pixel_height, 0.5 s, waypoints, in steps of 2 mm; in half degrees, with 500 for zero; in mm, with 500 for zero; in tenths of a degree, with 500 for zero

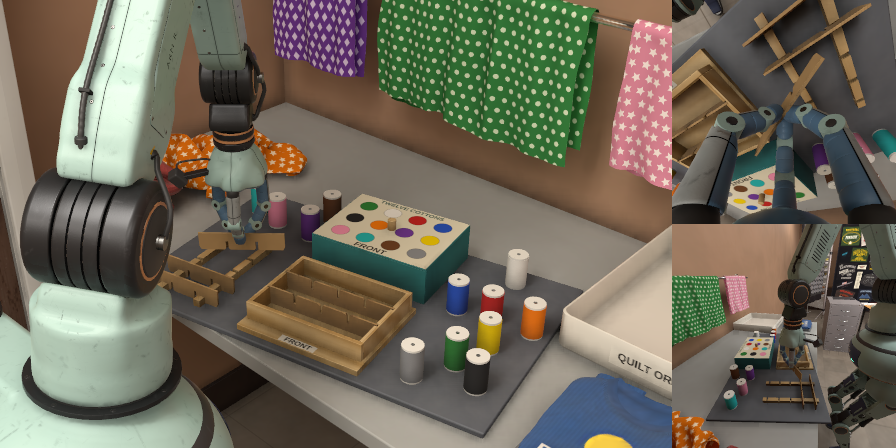R -146 721 1216, 1 100 0, 7 0 100, 0, tips 0 -9 146, 6 4 146, -6 4 146. Base. Camera 1603, 0 50 86, 100 0 0

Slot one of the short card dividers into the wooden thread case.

R268243442497432499501t500513493i485490490m515491490
